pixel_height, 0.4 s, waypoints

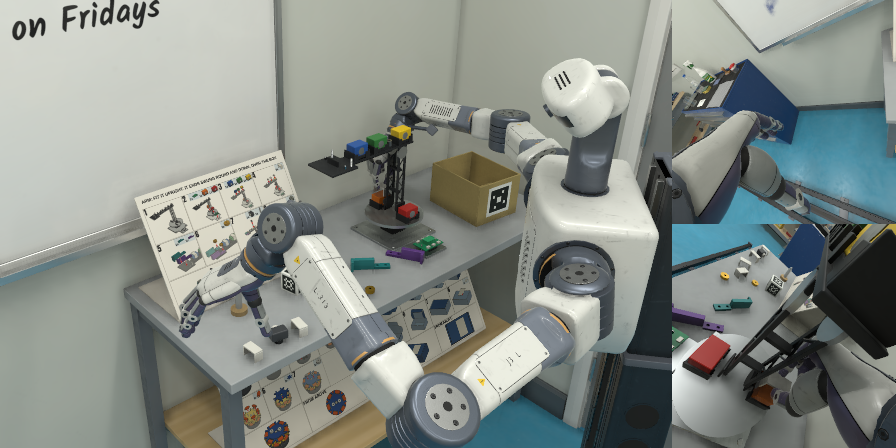R 137 910 1879, -4 100 -1, -76 -4 -65, 8, tips 15 31 124, 16 63 125, 7 45 63, -10 43 56, -22 42 51. L -158 707 948, 0 100 0, 99 0 -16, 96, tips 15 12 123, 21 -106 124, 4 -106 125, -13 -107 122, -28 -104 102. Base. Camera 1039, 1 48 87, 100 -1 0

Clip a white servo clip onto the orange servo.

R380186119500500500492t501511497i502489497m500500500r500499500l500500500 L228325332 B500500500
